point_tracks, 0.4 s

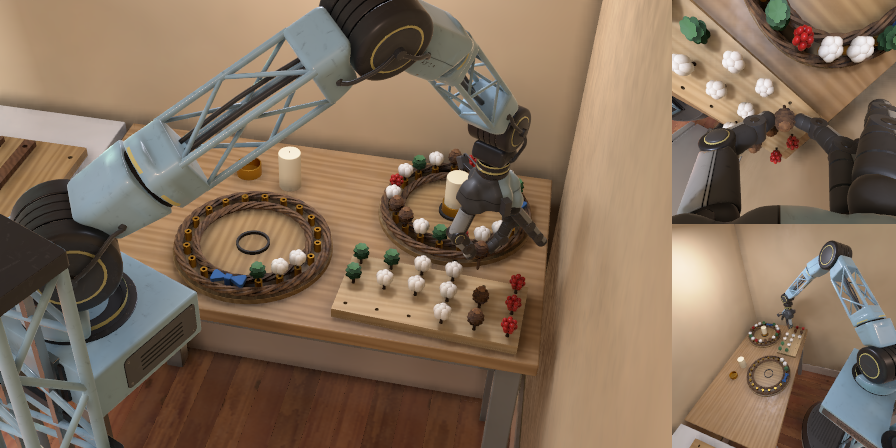R 274 42 1755, -1 77 64, 92 -24 30, 23, tips 0 -23 175, 30 113 167, 0 23 177, -30 113 167. Base. Camera 1271, 1 -77 -64
0: (487.5, 194.8, 1.679)
1: (470.1, 247.8, 1.749)
2: (489.8, 242.3, 1.762)
3: (0.000, -0.023, 0.175)
4: (0.030, 0.113, 0.167)
5: (0.000, 0.023, 0.177)
6: (-0.030, 0.113, 0.167)
base: (0.000, 0.000, 0.000)

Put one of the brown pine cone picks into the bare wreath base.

0: (437.6, 172.2, 1.687)
1: (425.6, 225.0, 1.758)
2: (438.5, 221.6, 1.767)
3: (0.000, -0.002, 0.167)
4: (0.030, 0.108, 0.170)
5: (0.000, -0.011, 0.162)
6: (-0.030, 0.108, 0.170)
